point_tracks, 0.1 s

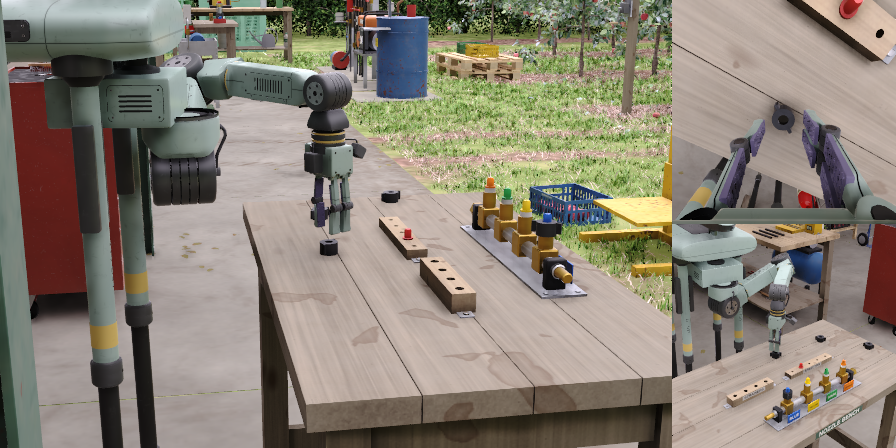R -12 -6 1800, 1 97 26, 63 19 -75, 48. Base. Camera 518, -1 -97 -26
0: (327.7, 157.7, 1.769)
1: (317.6, 216.3, 1.826)
2: (339.9, 223.1, 1.775)
base: (0.000, 0.000, 0.000)

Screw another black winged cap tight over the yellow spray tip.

0: (327.8, 160.7, 1.772)
1: (316.6, 219.4, 1.827)
2: (339.8, 226.1, 1.777)
